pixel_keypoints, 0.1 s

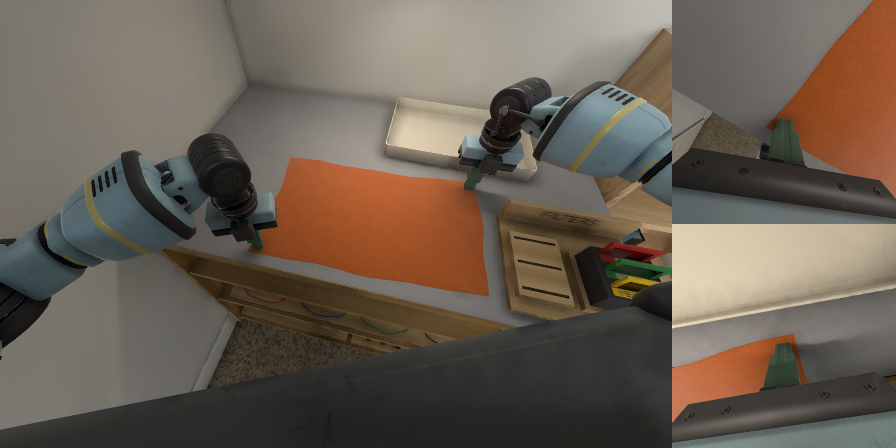R 327 -97 633, 0 57 82, 97 19 -13, 0. L -163 39 539, 1 58 82, 98 -15 10, 0. Base. Head -10 55. Camera 477, 0 -57 -82

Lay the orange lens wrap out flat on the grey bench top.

R660370478631433481639435481 L400463473424520478414522477 B500500500
